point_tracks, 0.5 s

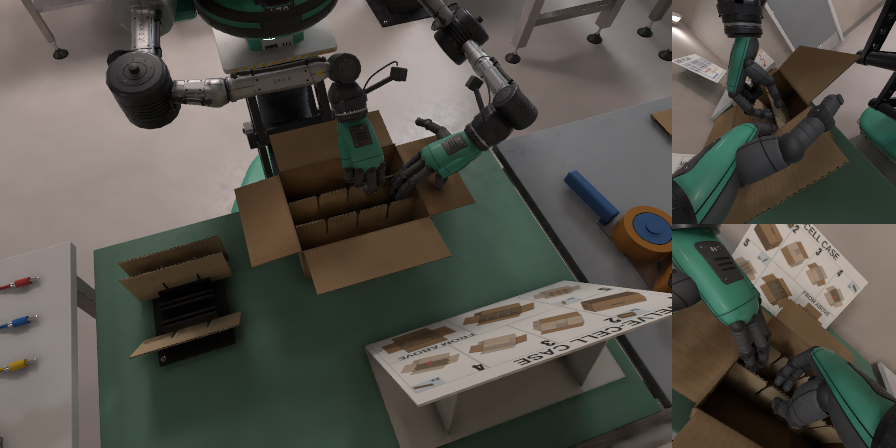R 63 -88 877, 2 52 85, 33 80 -50, 14, tips 15 32 124, 24 61 125, 6 62 125, -10 40 66, -21 39 60. L 186 -89 910, -12 55 83, 95 -18 26, 66, tips 115 -41 51, 23 -120 117, 4 -123 122, -14 -121 116, -17 -40 55. Base. Camera 812, -1 -52 -85
0: (369.6, 137.6, 0.774)
1: (363.5, 172.4, 0.885)
2: (369.8, 185.5, 0.868)
3: (0.015, 0.032, 0.124)
4: (0.024, 0.061, 0.125)
5: (0.006, 0.062, 0.125)
6: (-0.010, 0.040, 0.066)
7: (-0.021, 0.039, 0.060)
10: (443.7, 138.9, 0.811)
11: (443.3, 176.6, 0.921)
12: (406.1, 183.2, 0.899)
13: (0.115, -0.041, 0.051)
14: (0.023, -0.120, 0.117)
15: (0.004, -0.123, 0.122)
16: (-0.014, -0.121, 0.116)
17: (-0.017, -0.040, 0.055)
base: (0.000, 0.000, 0.000)

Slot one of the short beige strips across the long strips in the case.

0: (349.7, 130.3, 0.704)
1: (345.3, 168.4, 0.816)
2: (351.8, 182.9, 0.799)
7: (-0.021, 0.039, 0.059)
10: (443.8, 138.7, 0.811)
11: (443.4, 176.5, 0.921)
12: (406.2, 183.1, 0.899)
14: (0.022, -0.120, 0.117)
15: (0.004, -0.124, 0.122)
17: (-0.017, -0.039, 0.055)
